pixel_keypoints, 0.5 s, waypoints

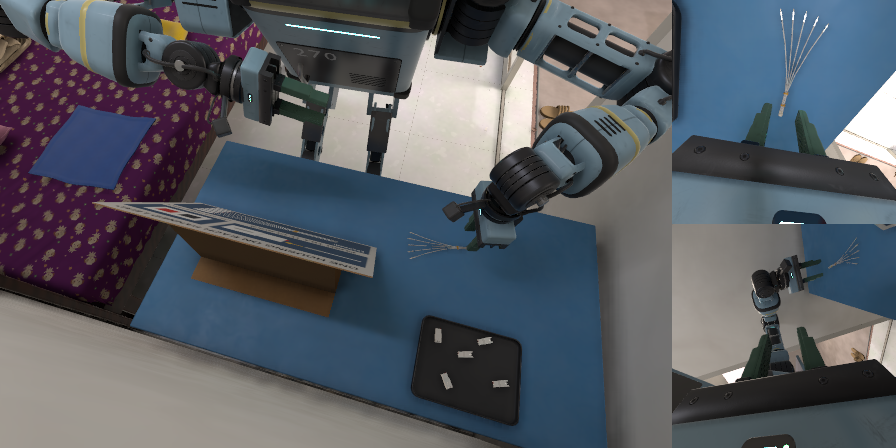R -28 -188 560, 95 30 8, -19 37 91, 36. L 275 25 692, 0 44 90, 6 -90 44, 33. Base. Camera 699, 0 -43 -90

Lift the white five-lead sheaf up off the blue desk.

R411290501 L649494574625519558627544569 B500500500
